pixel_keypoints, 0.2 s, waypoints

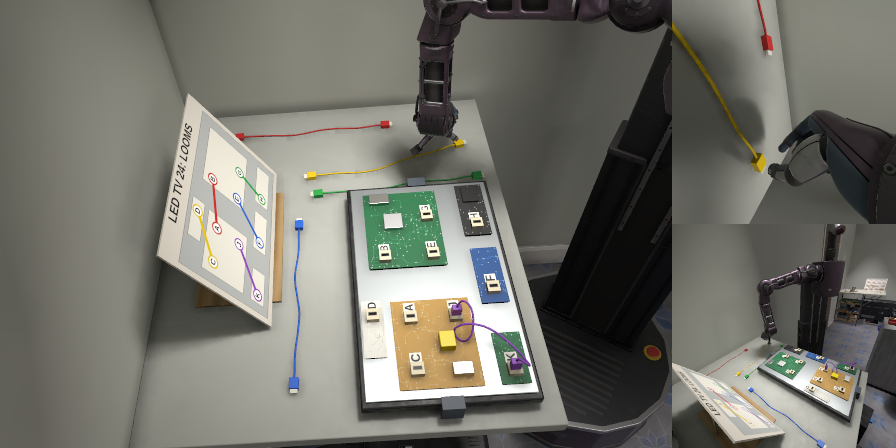R 282 -221 1430, 62 35 70, -27 -74 62, 10, tips 13 23 105, 13 55 105, 6 36 62, -9 34 55, -18 33 50. Base. Camera 1040, -6 -62 -78

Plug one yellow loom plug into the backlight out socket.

R587339511615378510611366509t500500500i500500500m500500500r500500500l500500499 B500500500
